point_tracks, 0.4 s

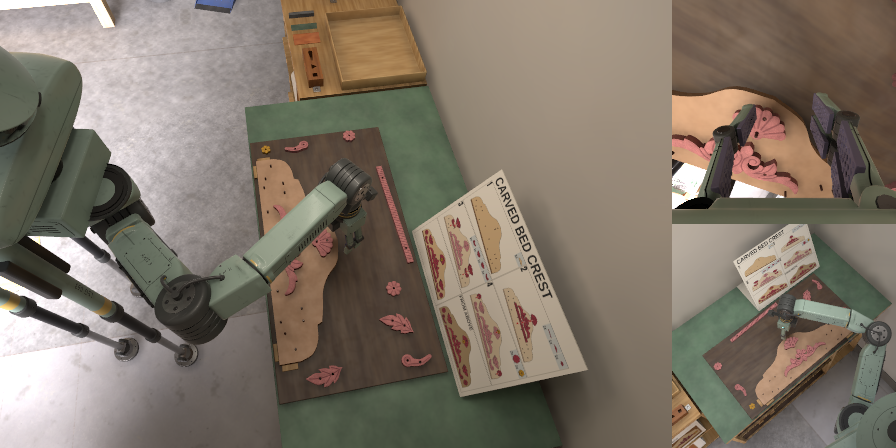R 17 26 1013, -3 44 90, 62 71 -33, 61. Base. Camera 1004, 3 -44 -90
0: (344.2, 211.0, 0.906)
1: (331.6, 221.9, 1.027)
2: (352.2, 245.7, 1.000)
base: (0.000, 0.000, 0.000)

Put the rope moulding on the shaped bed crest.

0: (368.0, 208.2, 0.909)
1: (363.2, 216.7, 1.034)
2: (363.4, 246.4, 0.998)
